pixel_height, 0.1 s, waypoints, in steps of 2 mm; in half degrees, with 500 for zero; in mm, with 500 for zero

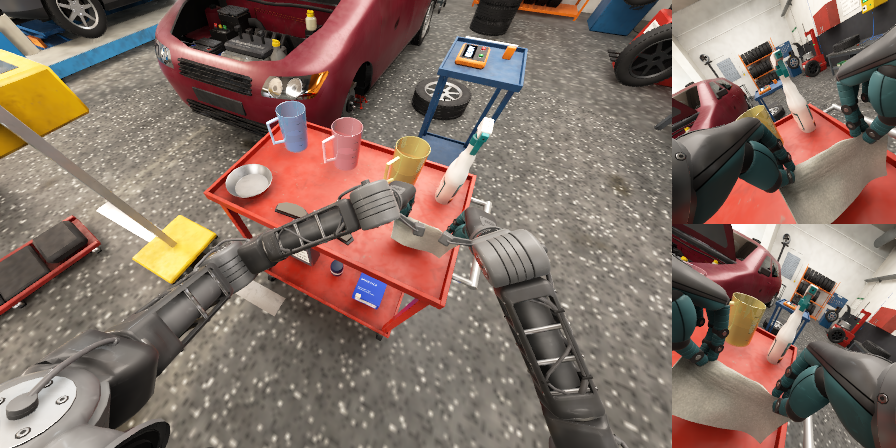R 287 480 276, -3 98 22, 48 -18 86, 0, tips 15 34 125, 24 48 125, 6 51 125, -10 41 62. L 174 481 337, 23 97 9, -47 19 -86, 0, tips 17 -40 124, 24 -52 125, 6 -51 125, -10 -41 62. Camera 1444, 0 84 54, 100 0 0

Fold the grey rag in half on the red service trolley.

R447241481477500514499t499505499i500497500m500498499r500500499 L396221480476501513500t498498499i499502500m500500500r500500499
